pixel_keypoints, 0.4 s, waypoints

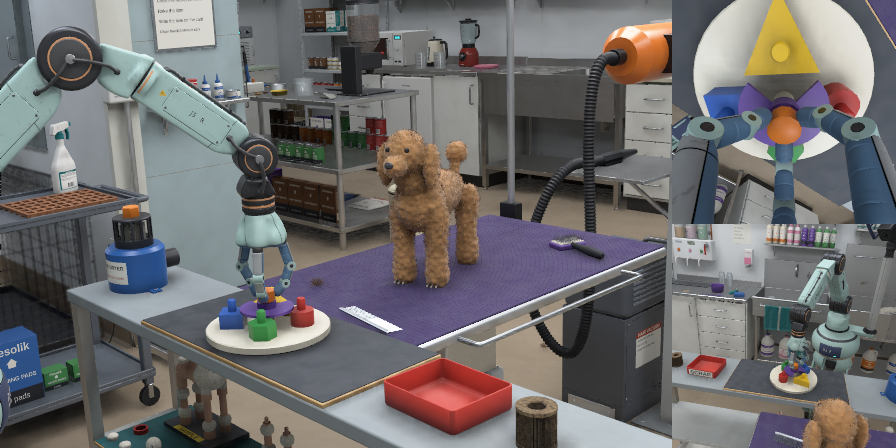R -129 122 1641, 6 97 24, 81 10 -58, 26, tips 0 -21 146, 19 10 146, -18 11 146. Base. Camera 597, -5 -97 -24

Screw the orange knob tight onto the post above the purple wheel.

R424504500430594501429603499t500509496i489495495m510491495 B500500500
